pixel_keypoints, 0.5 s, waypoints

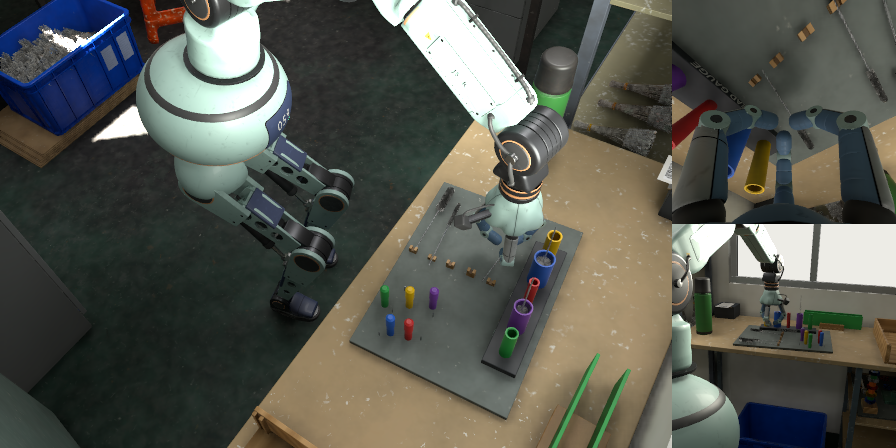R 283 39 1011, 8 60 79, 17 -79 58, 15, tips 0 -16 133, 13 8 133, -14 8 132. Base. Camera 905, -8 -59 -80

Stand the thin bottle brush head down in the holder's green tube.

R673488535663563532663538531t500500500i500500500m501499500 B500500500
